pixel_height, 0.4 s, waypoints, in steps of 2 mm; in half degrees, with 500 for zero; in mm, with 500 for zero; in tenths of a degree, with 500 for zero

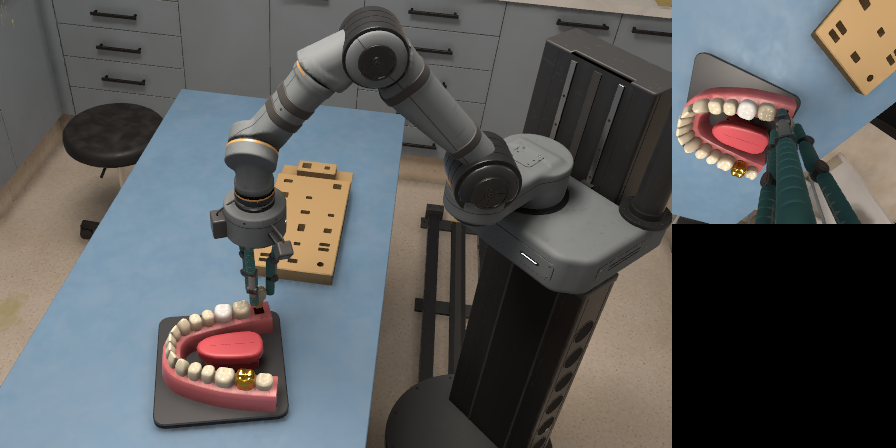R -89 914 903, 1 100 -1, 22 1 97, 27. Base. Camera 1869, 3 64 77, 100 -5 0

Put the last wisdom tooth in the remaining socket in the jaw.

R257295469501505501473 B500500500
